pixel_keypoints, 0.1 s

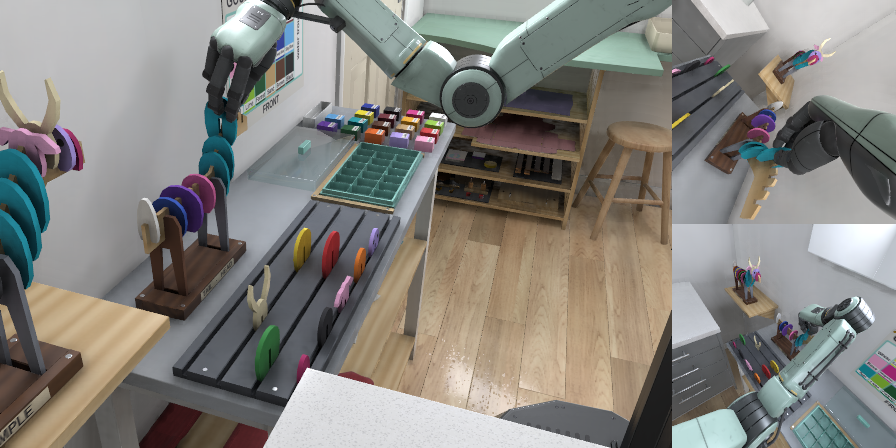R -169 -186 994, -40 79 47, -36 34 -87, 1, tips 19 45 149, 31 64 150, 8 67 150, -13 52 67. Base. Camera 580, 3 -87 -50

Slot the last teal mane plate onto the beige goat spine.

R420225502397328500392330504t501510497i499493497m500495498r500500500 B500500500
